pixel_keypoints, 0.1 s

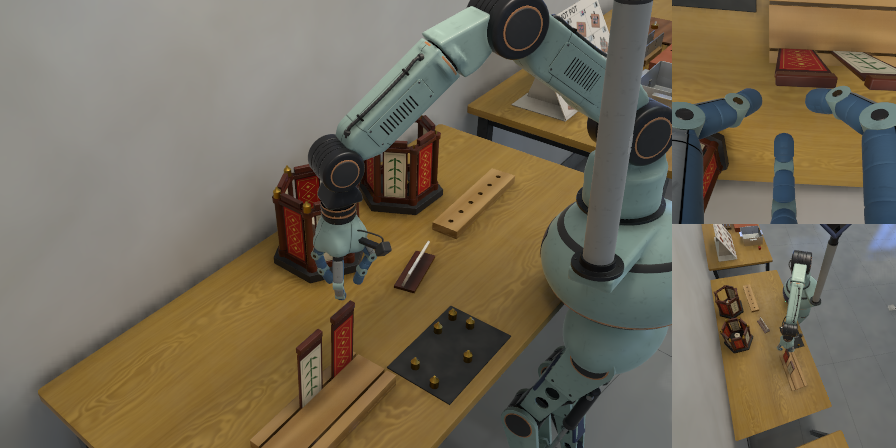R 13 105 1275, 5 81 59, -92 27 -29, 40, tips 0 -28 147, 24 14 146, -24 14 147. Base. Camera 1069, -4 -81 -59

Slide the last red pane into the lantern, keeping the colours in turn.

R500520491518593491487606491t500499500i499500500m499501500 B500500500
